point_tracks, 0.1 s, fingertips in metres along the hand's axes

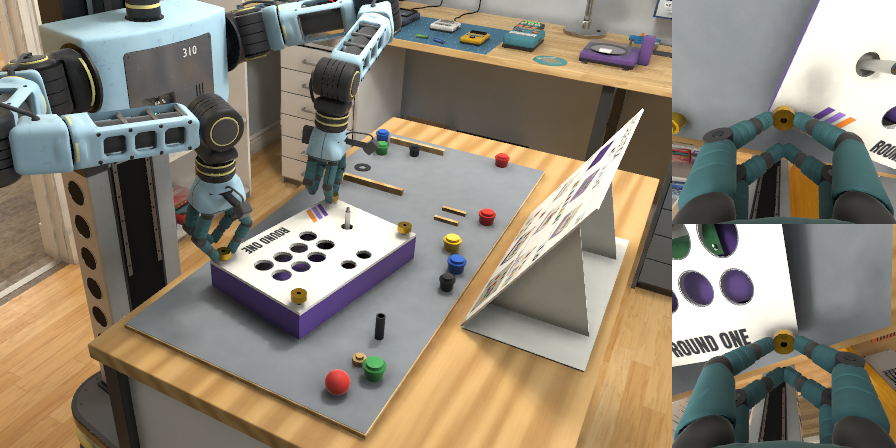R -193 33 1084, -8 82 57, -78 30 -55, 16, tips 18 -16 129, 19 16 130, -19 5 126, -19 -5 126. L -25 -62 1253, -12 84 53, -28 49 -83, 16, tips 19 16 129, 19 -16 130, -19 -5 126, -19 5 126. Base. Camera 679, 3 -86 -52
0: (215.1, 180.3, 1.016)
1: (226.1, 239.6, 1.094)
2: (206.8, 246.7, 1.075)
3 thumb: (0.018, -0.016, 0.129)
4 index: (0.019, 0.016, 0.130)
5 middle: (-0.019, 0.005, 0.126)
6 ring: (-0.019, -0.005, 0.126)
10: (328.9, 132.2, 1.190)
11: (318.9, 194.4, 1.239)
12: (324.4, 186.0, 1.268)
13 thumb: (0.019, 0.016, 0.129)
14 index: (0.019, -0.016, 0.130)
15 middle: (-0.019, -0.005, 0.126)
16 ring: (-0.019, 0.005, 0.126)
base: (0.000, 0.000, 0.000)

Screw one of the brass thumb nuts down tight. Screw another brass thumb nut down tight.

0: (218.0, 179.5, 1.017)
1: (229.3, 241.6, 1.088)
2: (216.3, 241.7, 1.087)
3 thumb: (0.018, 0.014, 0.111)
4 index: (0.019, -0.026, 0.098)
5 middle: (-0.019, -0.027, 0.100)
6 ring: (-0.019, 0.026, 0.101)
10: (330.6, 130.5, 1.192)
11: (320.8, 188.7, 1.255)
12: (329.6, 185.7, 1.267)
13 thumb: (0.019, -0.013, 0.112)
14 index: (0.019, 0.027, 0.097)
15 middle: (-0.019, 0.027, 0.100)
16 ring: (-0.019, -0.026, 0.101)
